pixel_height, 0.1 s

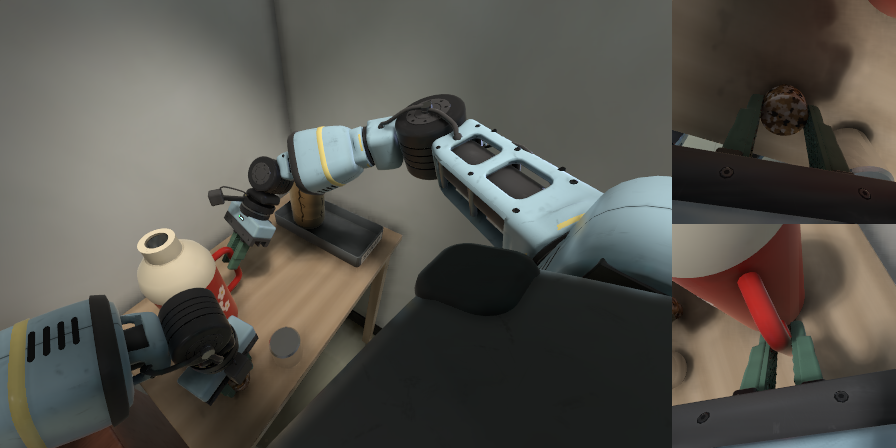R -230 460 358, -48 76 -44, -68 0 74, 14. L -179 533 150, 0 100 0, 45 0 90, 38. Base. Camera 567, 0 70 72, 100 0 0

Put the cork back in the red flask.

R230260107501500501486 L235374045500500500484 B500500500
